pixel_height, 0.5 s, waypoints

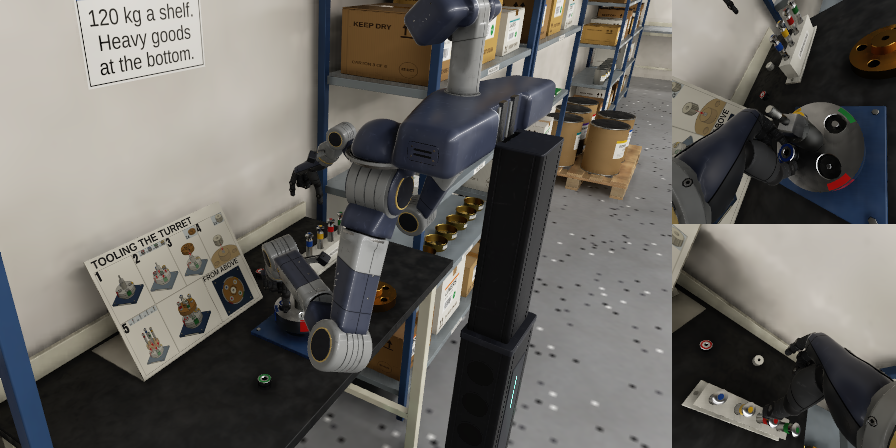R -74 663 1555, 1 100 2, -83 0 56, 61, tips 15 -5 124, 15 97 125, 6 44 74, -10 40 66, -21 39 60. L -111 806 1196, 0 100 0, 17 0 -99, 15, tips 15 -24 124, 15 -65 125, 7 -45 63, -10 -43 56, -22 -41 51. Base. Camera 892, 1 44 90, 100 -2 0

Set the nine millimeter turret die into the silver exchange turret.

R287216177521472489473t500522500i500479500m500500499r500500500l500500499 L282295109500496500510t500506500i500491500m500500506r500503503l501502505 B500500500
